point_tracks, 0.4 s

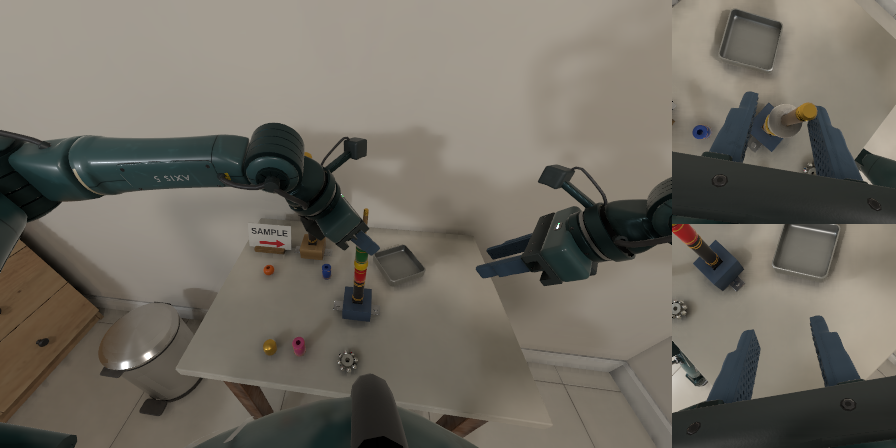R 256 61 412, -44 36 82, 67 -48 57, 43. L 47 23 428, 55 46 69, 39 59 -71, 43. Base. Camera 510, 0 -76 -65
0: (582.1, 237.1, 0.313)
1: (484.4, 271.5, 0.394)
2: (496.7, 249.6, 0.430)
10: (321.1, 199.5, 0.345)
11: (371.9, 248.7, 0.406)
12: (354.4, 225.5, 0.451)
base: (0.000, 0.000, 0.000)

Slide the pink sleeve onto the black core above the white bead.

10: (296.0, 196.3, 0.321)
11: (353.7, 249.8, 0.381)
12: (337.8, 224.7, 0.426)
